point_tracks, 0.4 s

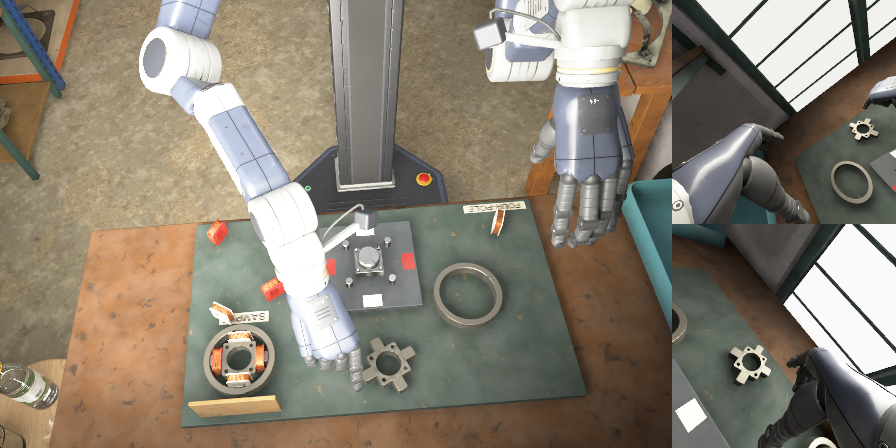R 5 179 791, 4 53 85, 42 76 -49, 72, tips 15 -12 123, 15 106 124, 6 44 74, -10 40 67, -21 39 60. L 250 -34 639, 5 52 85, -7 -85 52, 96, tips 15 12 123, 21 -106 124, 4 -106 125, -13 -107 122, -28 -104 102. Camera 1644, -4 -52 -85
0: (334.8, 315.4, 0.689)
1: (325.4, 320.0, 0.814)
2: (352.2, 375.8, 0.768)
3: (0.015, -0.012, 0.123)
4: (0.015, 0.106, 0.124)
5: (0.006, 0.044, 0.074)
6: (-0.010, 0.040, 0.067)
7: (-0.021, 0.039, 0.060)
10: (585.1, 124.4, 0.536)
11: (536.8, 154.9, 0.669)
12: (563.9, 236.8, 0.608)
13: (0.015, 0.012, 0.123)
14: (0.021, -0.106, 0.124)
15: (0.004, -0.106, 0.125)
16: (-0.013, -0.107, 0.122)
17: (-0.028, -0.104, 0.102)

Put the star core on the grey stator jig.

0: (362.5, 318.5, 0.683)
1: (348.1, 322.9, 0.807)
2: (377.9, 378.4, 0.763)
4: (0.016, 0.106, 0.124)
5: (0.006, 0.043, 0.075)
6: (-0.010, 0.040, 0.066)
10: (585.2, 124.4, 0.537)
11: (537.0, 154.9, 0.669)
12: (564.0, 236.8, 0.608)
